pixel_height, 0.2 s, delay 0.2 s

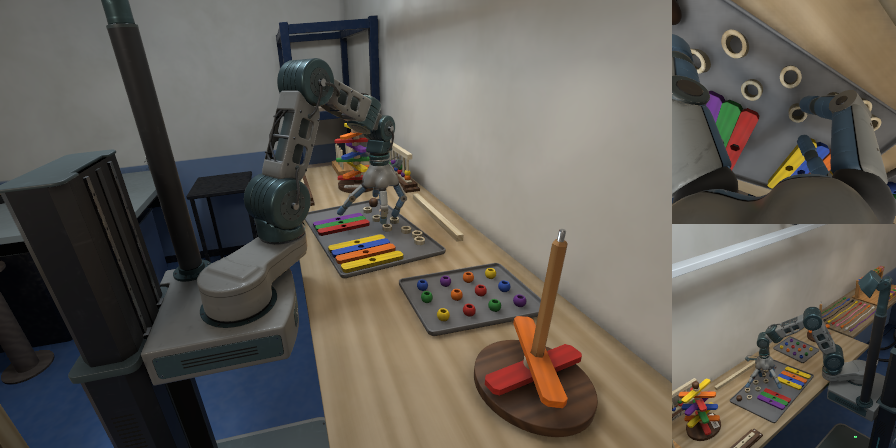R 105 444 1023, 0 100 0, 3 0 -100, 149, tips 0 -126 136, 41 0 158, 0 41 158, -125 0 136. Base. Camera 498, -3 42 91, 100 8 0

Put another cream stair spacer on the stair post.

R380214050500499500501t500501500i500500501m500500500r499500499 B500500500
